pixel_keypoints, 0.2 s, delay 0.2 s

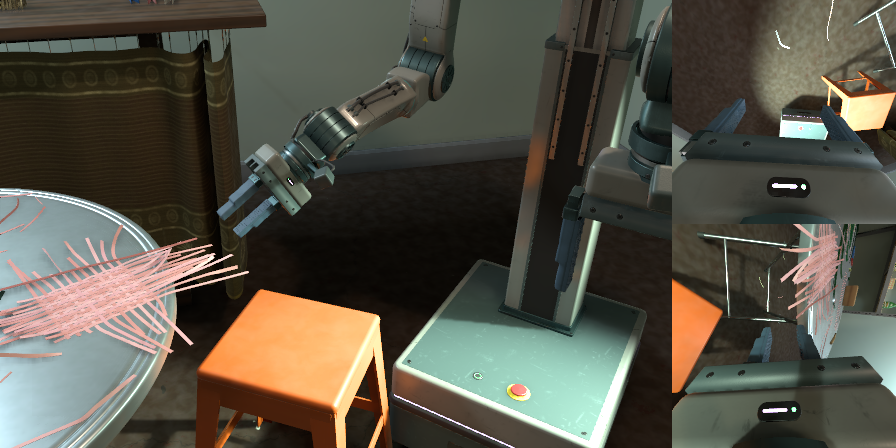R -162 -6 1061, -73 67 -10, -46 -60 -66, 36. L 258 62 572, 0 86 51, -84 -27 46, 110. Camera 1264, 0 -86 -51

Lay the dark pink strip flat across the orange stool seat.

R436424488 L832419500721572500870645500
